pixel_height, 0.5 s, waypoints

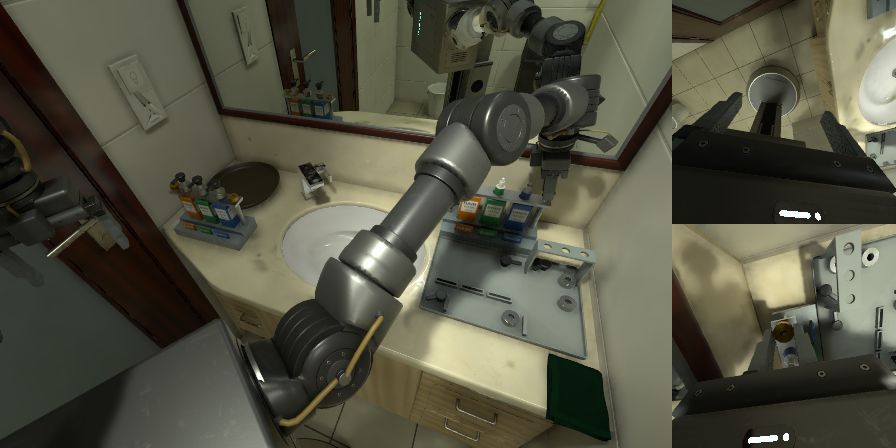R 461 522 589, 19 98 -8, -39 0 -92, 27. L -424 347 305, 0 100 0, 84 0 55, 110. Base. Camera 690, -6 71 70, 100 9 0

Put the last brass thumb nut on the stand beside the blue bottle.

R547189168500500500494 L079257343 B500500500
